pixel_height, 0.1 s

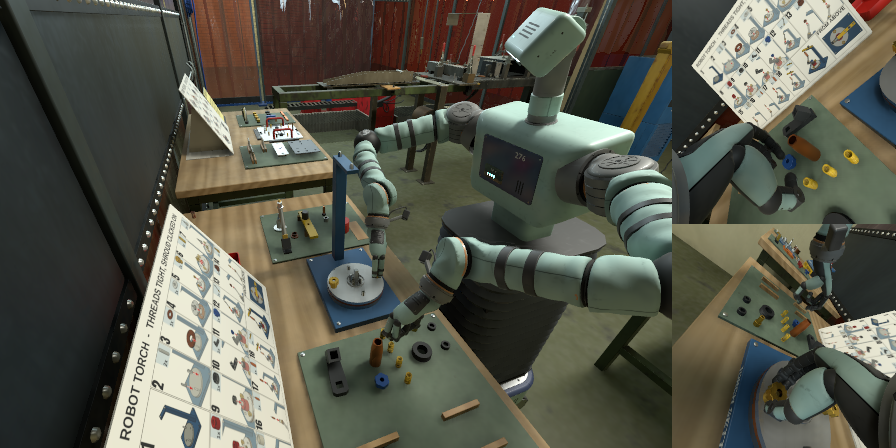R 120 564 639, 1 100 0, -17 0 -99, 20, tips 13 22 105, 21 54 106, 6 55 107. L 142 539 410, 0 100 0, 87 0 50, 12, tips 14 -22 90, 14 -56 91, 5 -37 62. Base. Camera 624, 1 55 84, 100 -1 0

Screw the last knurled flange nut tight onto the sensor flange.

R376269059500513500483t503526489i498487494m499487493 L400334085500500500501t500500500i500500500m500501500 B500500500
